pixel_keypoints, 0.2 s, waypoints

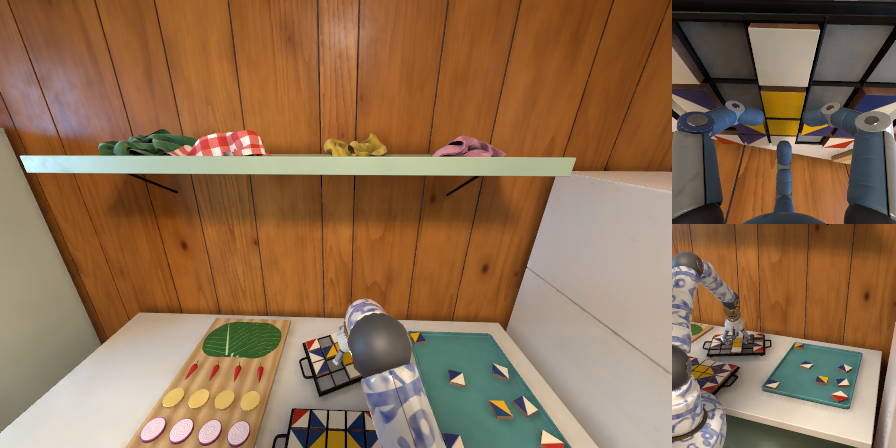R 36 451 857, -12 73 67, -98 -19 4, 43, tips 0 -33 134, 27 15 134, -21 12 131. Base. Camera 769, 0 -94 -35

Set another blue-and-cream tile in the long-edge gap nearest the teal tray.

R516664488522689488501682489t500502499i499500499m496502501 B500500500
